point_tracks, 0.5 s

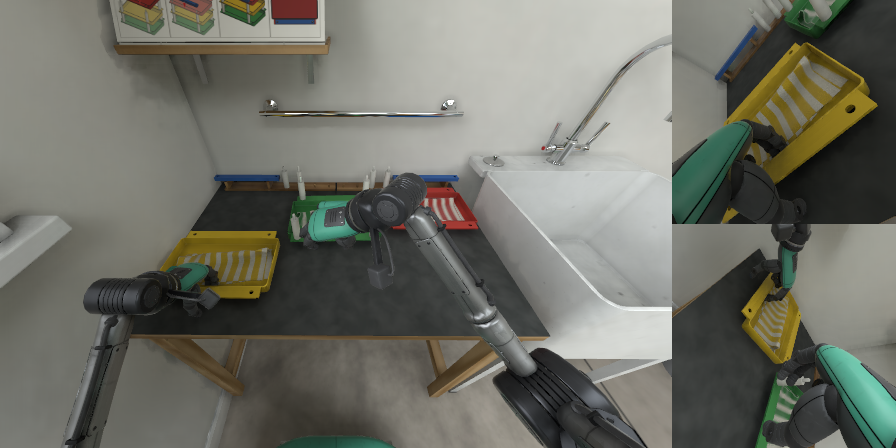R -12 43 486, 4 37 93, -99 -8 8, 51, tips 15 14 125, 23 79 125, 7 80 125, -10 40 66, -21 39 60. L -308 172 530, -14 72 68, -1 69 -73, 56, tips 15 -11 125, 23 -82 125, 7 -82 126, -10 -41 66, -22 -39 60. Base. Head 0 33. Camera 511, 0 -73 -69
0: (324.8, 222.1, 0.375)
1: (345.8, 244.3, 0.484)
2: (313.1, 241.3, 0.489)
3: (0.015, 0.014, 0.125)
4: (0.023, 0.079, 0.125)
5: (0.007, 0.080, 0.125)
6: (-0.010, 0.040, 0.066)
7: (-0.021, 0.039, 0.060)
10: (187.6, 266.3, 0.449)
11: (196.0, 312.3, 0.502)
12: (210.1, 282.4, 0.558)
13: (0.015, -0.011, 0.125)
14: (0.023, -0.082, 0.125)
15: (0.007, -0.082, 0.126)
16: (-0.010, -0.041, 0.066)
17: (-0.022, -0.039, 0.060)
base: (0.000, 0.000, 0.000)
head: (0.001, 0.574)

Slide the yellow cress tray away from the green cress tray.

0: (324.3, 222.2, 0.375)
1: (345.5, 244.4, 0.484)
2: (312.6, 241.4, 0.489)
4: (0.024, 0.079, 0.125)
10: (187.3, 266.4, 0.449)
11: (195.8, 312.3, 0.503)
12: (209.7, 282.6, 0.557)
13: (0.015, -0.012, 0.125)
15: (0.006, -0.081, 0.125)
17: (-0.021, -0.039, 0.059)
base: (-0.021, 0.000, 0.000)
